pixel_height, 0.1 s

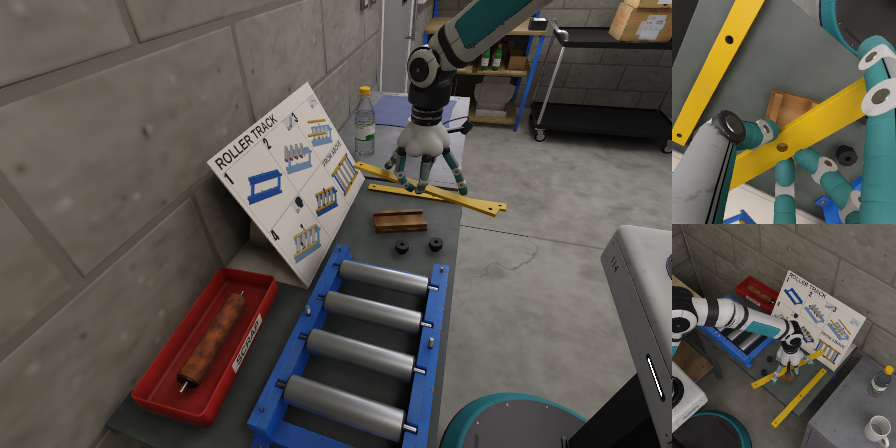R 165 426 654, 0 100 0, -62 0 -79, 21, tips 0 -20 146, 92 -30 144, 9 15 145, -10 15 146, -97 -31 142. Base. Camera 527, -3 63 77, 100 5 0

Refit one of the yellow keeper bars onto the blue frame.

R405195101500520501485t500519488i498500500m497485492r503484492l498499498 B500500500
